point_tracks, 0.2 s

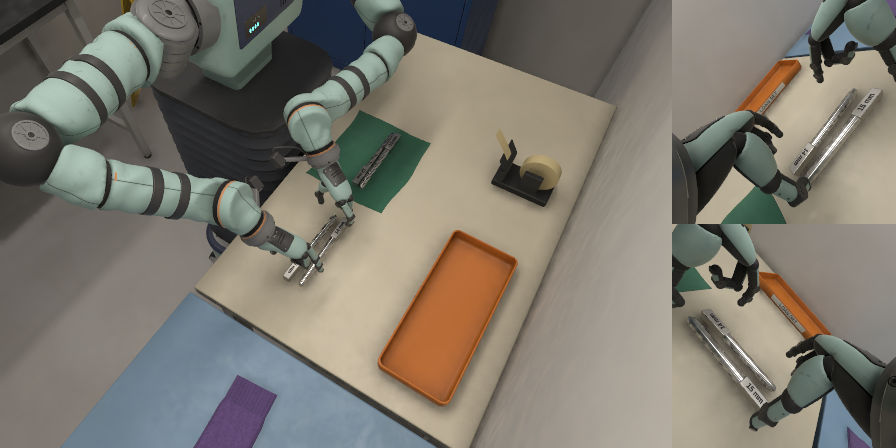R -75 69 921, 4 46 89, 92 33 -21, 60, tips 13 -10 103, 13 89 104, 5 36 63. L -3 -24 978, -6 57 82, -71 -60 37, 43, tips 13 -1 100, 13 -78 100, 5 -37 62. Base. Camera 883, -1 -52 -85
0: (287.6, 231.2, 0.814)
1: (277.0, 251.7, 0.930)
2: (314.8, 266.3, 0.913)
3: (0.013, -0.010, 0.103)
4: (0.013, 0.089, 0.104)
5: (0.005, 0.036, 0.063)
10: (337.4, 172.3, 0.880)
11: (322.8, 202.2, 0.989)
12: (344.9, 220.8, 0.966)
13: (0.013, -0.001, 0.100)
14: (0.013, -0.078, 0.100)
15: (0.005, -0.037, 0.062)
base: (0.000, 0.000, 0.000)

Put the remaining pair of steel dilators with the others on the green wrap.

0: (289.9, 235.9, 0.831)
1: (282.0, 256.6, 0.945)
2: (313.2, 268.2, 0.931)
3: (0.013, -0.001, 0.102)
4: (0.013, 0.078, 0.102)
10: (337.4, 177.2, 0.896)
11: (322.9, 206.4, 1.005)
12: (344.9, 224.7, 0.981)
14: (0.013, -0.079, 0.101)
